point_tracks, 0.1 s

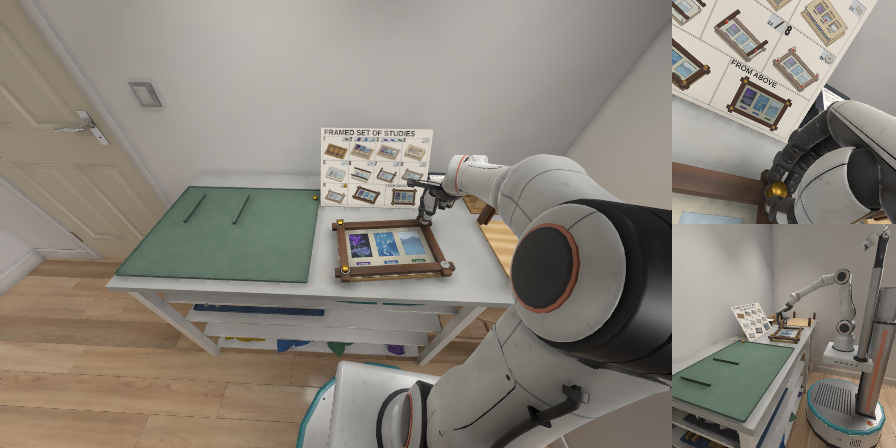R 315 -25 790, -1 71 70, 28 -67 68, 11, tips 20 50 176, 34 82 177, 9 81 177, -15 60 80, -31 59 72. Base. Camera 609, 0 -71 -71
0: (435.1, 188.1, 0.706)
1: (424.1, 218.9, 0.780)
2: (424.2, 213.2, 0.801)
3: (0.020, 0.050, 0.176)
4: (0.034, 0.082, 0.177)
5: (0.009, 0.081, 0.177)
6: (-0.015, 0.060, 0.080)
7: (-0.031, 0.059, 0.072)
base: (0.000, 0.000, 0.000)

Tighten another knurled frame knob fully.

0: (435.0, 187.1, 0.706)
1: (423.8, 216.9, 0.783)
2: (424.8, 213.5, 0.796)
3: (0.024, 0.072, 0.168)
4: (0.031, 0.073, 0.174)
5: (0.008, 0.073, 0.174)
6: (-0.014, 0.060, 0.080)
7: (-0.030, 0.059, 0.073)
